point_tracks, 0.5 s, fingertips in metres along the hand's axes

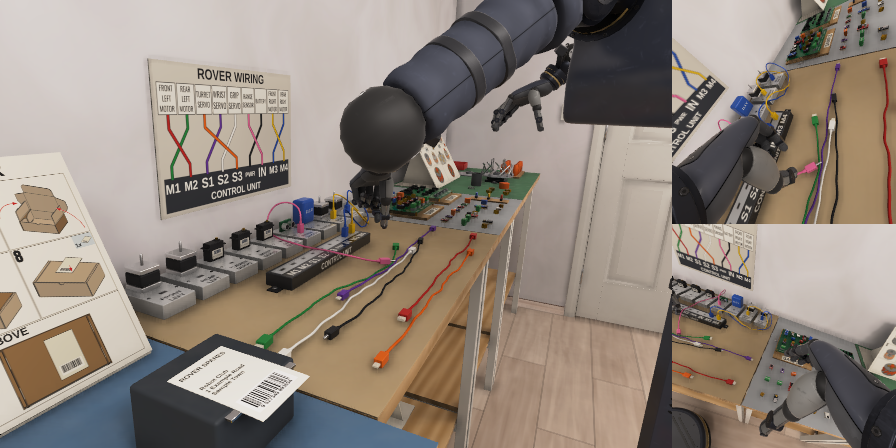R 491 -265 1219, -21 98 -4, -84 -16 53, 96, tips 15 -12 123, 21 106 124, 4 106 125, -13 107 122, -28 104 102. L 95 -10 961, 9 95 29, 24 26 -93, 16, tips 15 -25 124, 15 -69 126, 7 -44 74, -10 -40 66, -21 -39 59. Base. Camera 335, 2 -97 -25
0: (524.7, 82.2, 1.224)
1: (539.2, 126.0, 1.189)
2: (494.3, 124.2, 1.250)
3 thumb: (0.015, -0.012, 0.123)
4 index: (0.021, 0.106, 0.124)
5 middle: (0.004, 0.106, 0.125)
6 ring: (-0.013, 0.107, 0.122)
7 little: (-0.028, 0.104, 0.102)
10: (375.7, 162.4, 0.926)
11: (382.3, 220.2, 0.945)
12: (376.7, 216.0, 0.978)
13 thumb: (0.015, -0.025, 0.124)
14 index: (0.015, -0.069, 0.126)
15 middle: (0.007, -0.044, 0.074)
16 ring: (-0.010, -0.040, 0.066)
17 little: (-0.021, -0.039, 0.059)
base: (0.000, 0.000, 0.000)

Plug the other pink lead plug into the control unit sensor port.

0: (524.6, 82.4, 1.224)
1: (539.2, 126.2, 1.189)
2: (494.3, 124.3, 1.250)
10: (375.2, 186.8, 0.933)
11: (385.2, 243.1, 0.953)
12: (378.7, 238.3, 0.986)
13 thumb: (0.014, -0.025, 0.124)
15 middle: (0.007, -0.044, 0.073)
